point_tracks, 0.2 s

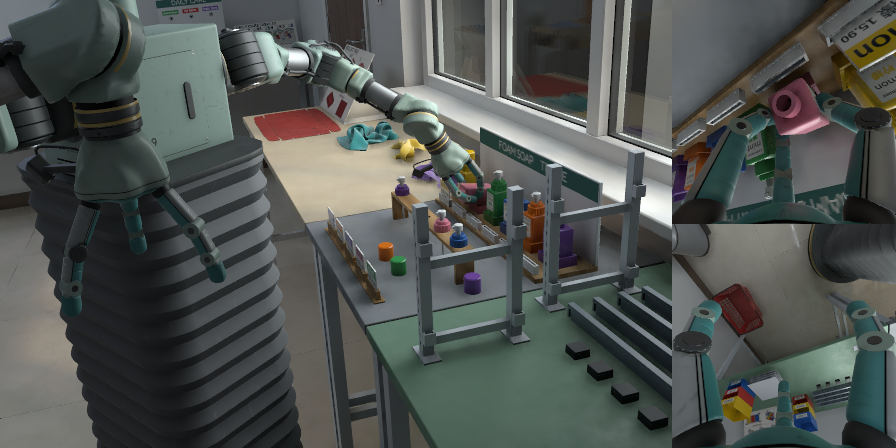R -204 49 701, 9 92 37, 65 -34 68, 142, tips 0 -82 147, 71 41 147, -71 41 147. L 336 -73 1622, 59 72 36, -15 -35 93, 29, tips 0 47 147, 7 -7 148, -8 -6 148. Base. Camera 620, -9 -92 -37
0: (117.9, 160.4, 0.656)
1: (71.5, 301.5, 0.645)
2: (202.3, 241.9, 0.756)
3: (0.000, -0.082, 0.147)
4: (0.071, 0.041, 0.147)
5: (-0.071, 0.041, 0.147)
10: (446.3, 155.9, 1.578)
11: (469.0, 190.0, 1.645)
12: (475.8, 196.2, 1.599)
13: (0.000, 0.047, 0.147)
14: (0.007, -0.007, 0.148)
15: (-0.008, -0.006, 0.148)
base: (0.000, 0.000, 0.000)

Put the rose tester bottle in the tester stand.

0: (118.0, 160.4, 0.656)
1: (71.7, 301.5, 0.645)
2: (202.5, 241.7, 0.756)
10: (441.0, 147.0, 1.568)
11: (465.1, 182.5, 1.628)
12: (469.7, 186.6, 1.596)
13: (0.000, 0.025, 0.143)
14: (0.002, 0.007, 0.143)
15: (-0.002, 0.007, 0.142)
